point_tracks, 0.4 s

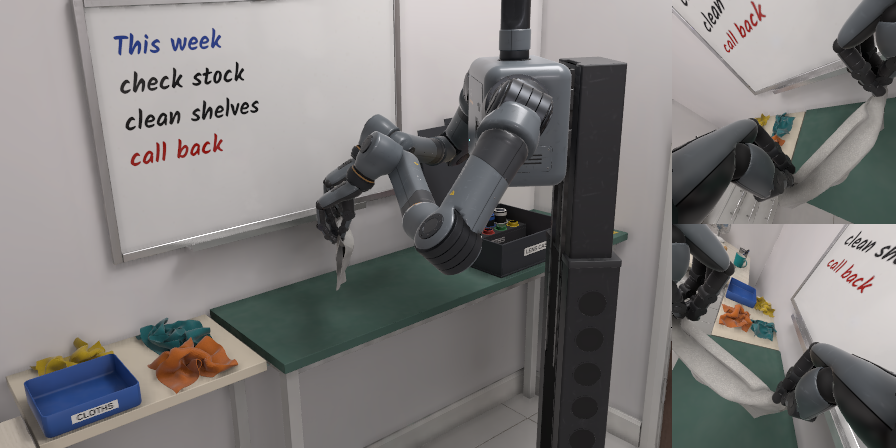R 13 -31 1692, 4 95 30, -100 6 -4, 0, tips 13 49 119, 23 41 121, 6 56 129, -13 48 121. L 2 24 1520, 4 95 31, 98 2 -19, 0, tips 16 -38 123, 24 -49 124, 6 -51 125, -13 -48 121. Base. Camera 740, -5 -95 -30
0: (338.2, 164.0, 1.656)
1: (344.1, 210.4, 1.693)
2: (336.2, 210.8, 1.692)
3: (0.013, 0.049, 0.119)
4: (0.023, 0.041, 0.121)
5: (0.006, 0.056, 0.129)
6: (-0.013, 0.048, 0.121)
10: (333.3, 182.2, 1.482)
11: (340.1, 233.6, 1.518)
12: (331.4, 233.4, 1.522)
13: (0.016, -0.038, 0.123)
14: (0.024, -0.049, 0.124)
15: (0.006, -0.051, 0.125)
16: (-0.013, -0.048, 0.121)
base: (0.000, 0.000, 0.000)

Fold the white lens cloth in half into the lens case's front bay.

0: (338.2, 164.0, 1.656)
1: (344.1, 210.3, 1.693)
2: (336.0, 210.8, 1.692)
3: (0.022, 0.074, 0.106)
4: (0.022, 0.028, 0.114)
5: (0.006, 0.037, 0.118)
6: (-0.012, 0.048, 0.121)
10: (333.4, 182.1, 1.482)
11: (340.3, 233.5, 1.518)
12: (331.4, 233.3, 1.522)
13: (0.022, -0.074, 0.105)
14: (0.022, -0.026, 0.112)
15: (0.006, -0.039, 0.118)
base: (0.000, 0.000, 0.179)
